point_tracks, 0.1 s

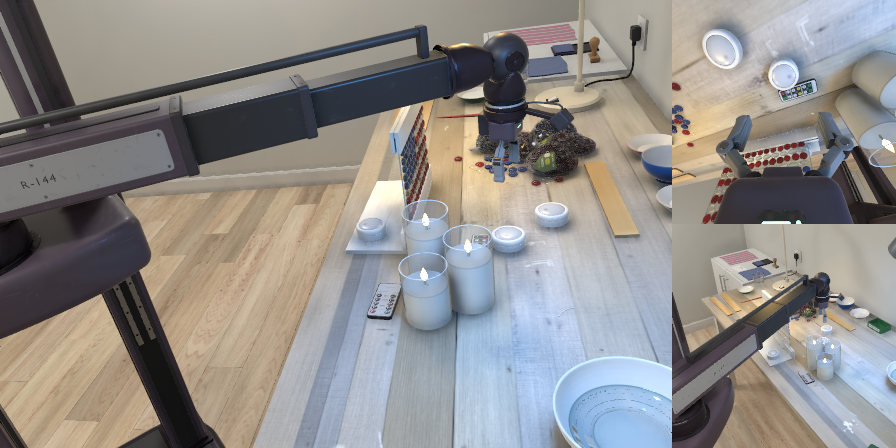R 294 -90 990, 17 86 48, -52 49 -70, 70. Camera 600, -17 -86 -48
0: (504.3, 103.0, 0.933)
1: (514.1, 159.6, 1.021)
2: (497.7, 181.8, 0.958)

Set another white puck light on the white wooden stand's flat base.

0: (505.1, 119.6, 0.946)
1: (514.7, 174.1, 1.034)
2: (498.6, 196.9, 0.971)
